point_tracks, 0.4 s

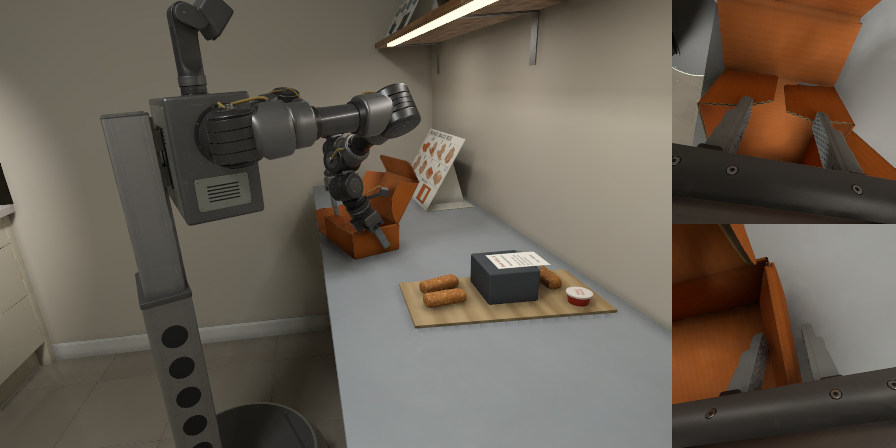R 136 52 1255, 52 74 43, 38 25 -89, 36. L 36 -49 1429, 16 98 12, 94 -19 27, 63. Base. Camera 490, -8 -95 -31
0: (360.8, 210.2, 1.203)
1: (376.1, 237.7, 1.280)
2: (385.0, 243.1, 1.230)
10: (339.8, 173.6, 1.414)
11: (356.8, 206.3, 1.440)
12: (334.0, 210.8, 1.418)
base: (0.000, 0.000, 0.000)

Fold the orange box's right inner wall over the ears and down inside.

0: (362.3, 214.2, 1.205)
1: (380.4, 243.1, 1.266)
2: (383.6, 245.1, 1.248)
10: (340.4, 177.3, 1.418)
11: (352.1, 210.9, 1.441)
12: (338.9, 213.4, 1.427)
